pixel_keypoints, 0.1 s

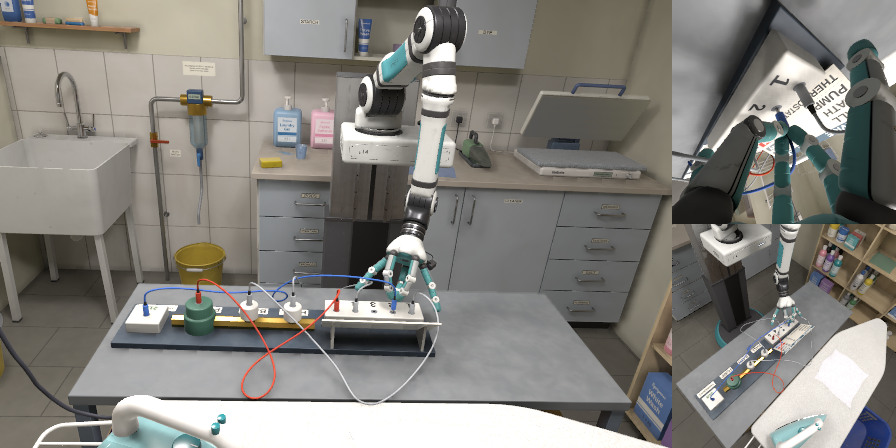R 143 171 1169, -30 91 -30, -18 -36 -91, 3, tips 0 -6 144, 98 -32 141, 9 7 145, -9 7 146, -98 -32 140. Base. Camera 706, 6 -91 -40

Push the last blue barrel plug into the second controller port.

R570538503559608499558605505t500500500i500500500m496499498r504499498l500500500 B500500500
